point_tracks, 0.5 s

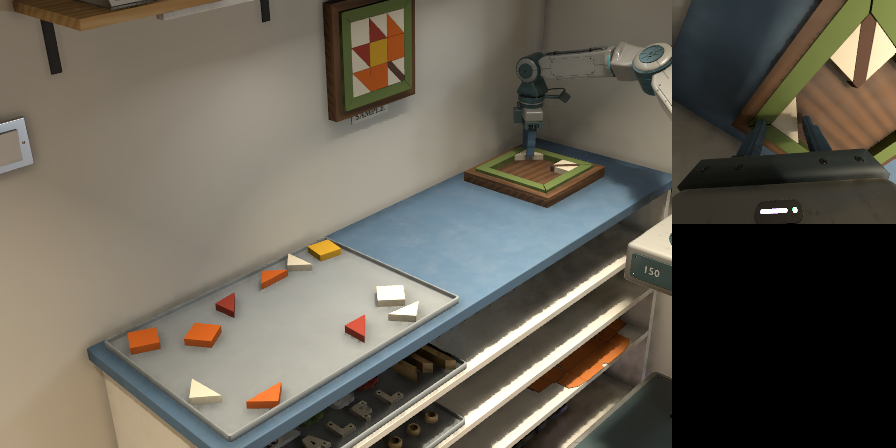R 525 -209 2327, 4 89 45, -3 45 -89, 52. Base. Camera 918, -5 -90 -44
0: (529.9, 104.5, 2.273)
1: (525.2, 141.7, 2.359)
2: (529.6, 151.4, 2.295)
base: (0.000, 0.000, 0.000)

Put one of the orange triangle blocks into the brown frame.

0: (523.6, 101.5, 2.209)
1: (518.6, 139.9, 2.294)
2: (523.7, 149.8, 2.230)
